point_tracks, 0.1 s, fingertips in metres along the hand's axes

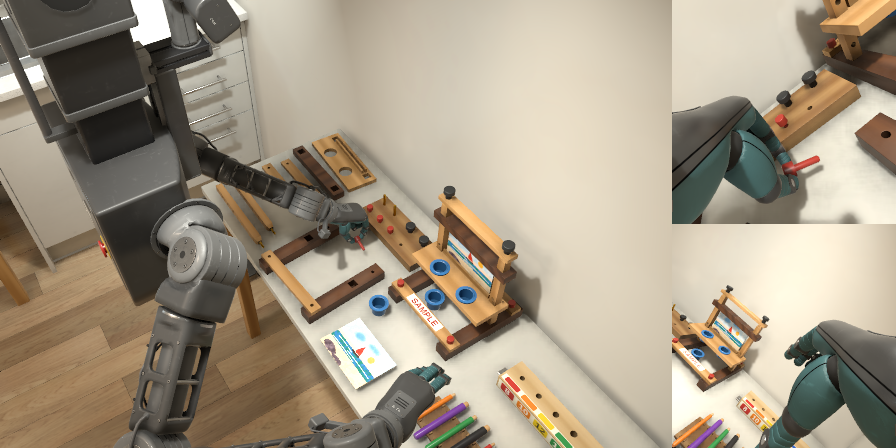R 127 295 1075, 29 37 88, 56 -81 16, 96, tips 15 -12 123, 21 106 124, 4 106 125, -13 107 122. L 56 35 1749, 15 62 77, -88 44 -18, 4, tips 15 -32 124, 16 -60 125, 6 -44 68, -10 -40 59. Base. Camera 1366, -3 -68 -73
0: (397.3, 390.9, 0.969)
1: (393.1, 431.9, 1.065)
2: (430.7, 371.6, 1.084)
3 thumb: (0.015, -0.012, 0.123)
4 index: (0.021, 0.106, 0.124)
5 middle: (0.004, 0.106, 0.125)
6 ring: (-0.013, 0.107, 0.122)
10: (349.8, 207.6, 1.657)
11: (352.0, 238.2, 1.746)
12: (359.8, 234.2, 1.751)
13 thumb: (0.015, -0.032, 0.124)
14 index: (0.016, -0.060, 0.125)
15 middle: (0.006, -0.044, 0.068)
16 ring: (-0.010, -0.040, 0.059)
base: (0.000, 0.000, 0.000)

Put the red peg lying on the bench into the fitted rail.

0: (397.3, 390.8, 0.969)
1: (393.1, 431.9, 1.065)
2: (430.7, 371.6, 1.085)
10: (340.7, 213.6, 1.635)
11: (340.3, 238.7, 1.736)
12: (347.0, 235.6, 1.740)
13 thumb: (0.016, -0.045, 0.120)
14 index: (0.017, -0.049, 0.121)
15 middle: (0.006, -0.044, 0.066)
16 ring: (-0.010, -0.041, 0.057)
